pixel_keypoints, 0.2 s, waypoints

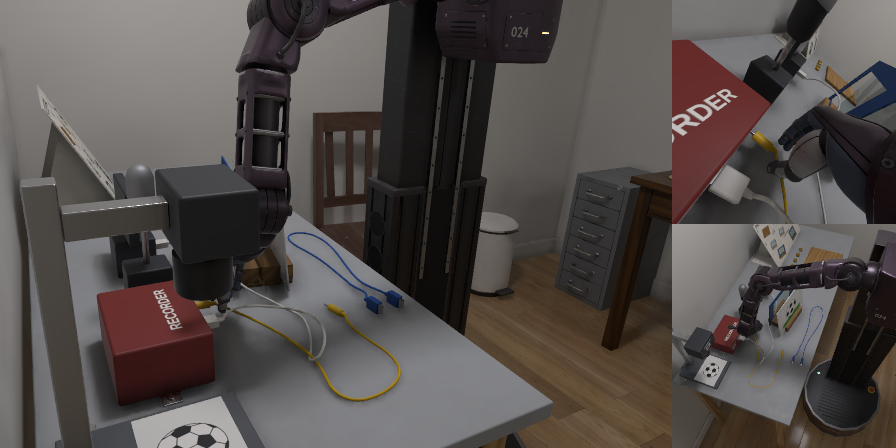R -182 115 828, -14 94 30, -49 -33 81, 25, tips 12 19 105, 14 58 106, 3 55 105, -10 51 101, -23 54 92. Base. Camera 445, 4 -94 -35

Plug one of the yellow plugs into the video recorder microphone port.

R387500501386619503378602498t501504499i504497500m500500500r499505501l500502500 B501500500
